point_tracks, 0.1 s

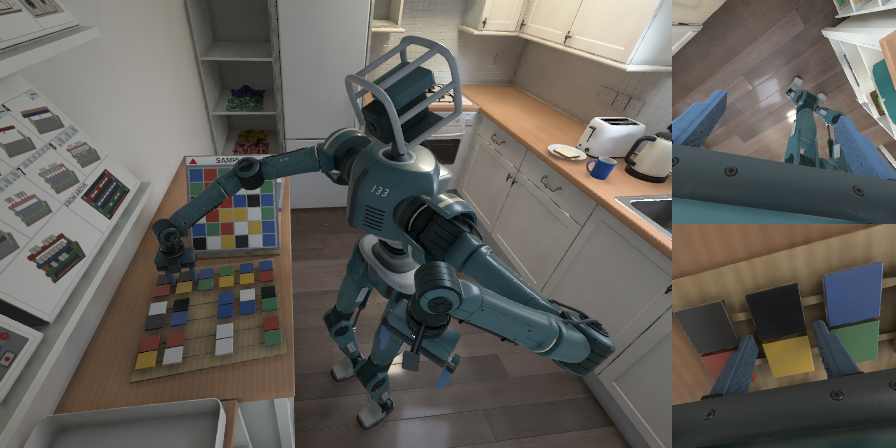R -505 185 1095, -3 78 63, 97 -12 19, 57. L 142 257 619, -4 78 62, -76 -42 49, 110. Base. Camera 876, 4 -78 -62
0: (173.1, 252.4, 1.020)
1: (170.7, 280.3, 1.088)
2: (195.4, 276.8, 1.103)
10: (423.6, 321.9, 0.544)
11: (381.8, 339.5, 0.650)
12: (442.6, 383.1, 0.587)
base: (0.000, 0.000, 0.000)

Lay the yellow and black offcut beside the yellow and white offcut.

0: (173.2, 252.6, 1.020)
1: (173.9, 280.0, 1.090)
2: (192.5, 277.5, 1.101)
10: (423.6, 321.9, 0.544)
11: (381.8, 339.5, 0.651)
12: (442.6, 383.0, 0.587)
